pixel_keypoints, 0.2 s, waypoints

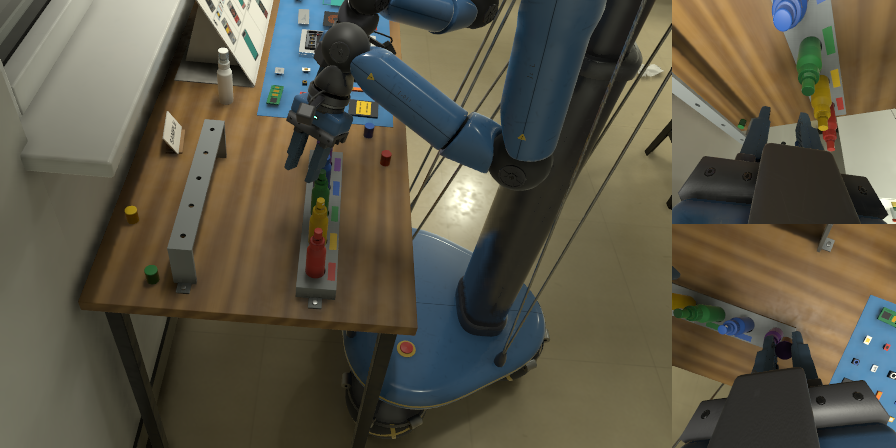R -30 -238 1182, -39 72 57, -46 -69 56, 21. L -58 -97 1070, -33 79 51, 80 52 -30, 35. Base. Camera 891, 8 -67 -74

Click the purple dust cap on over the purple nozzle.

R515232479493322485488312476 L453339485455439497426424487
